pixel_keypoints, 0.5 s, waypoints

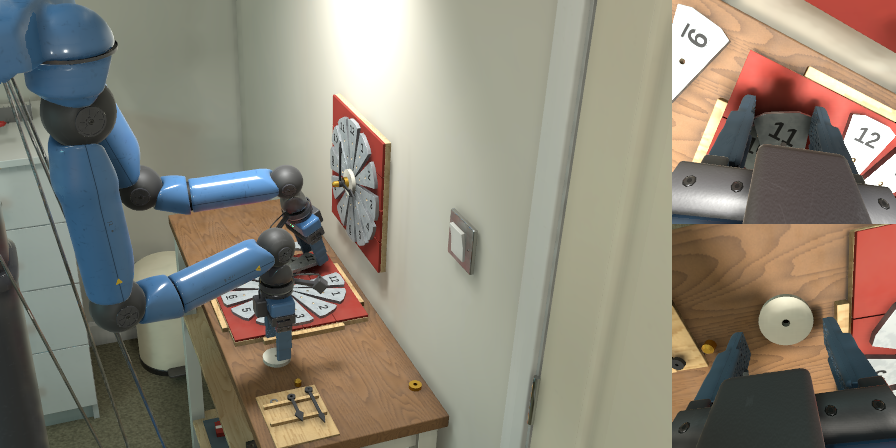R -118 241 1794, -1 88 47, -33 -45 83, 72. L -51 70 2106, 27 74 62, 58 40 -71, 53. Base. Camera 1106, 1 -88 -47

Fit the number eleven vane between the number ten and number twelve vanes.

R440601500 L472492491494557493478539490 B500500500
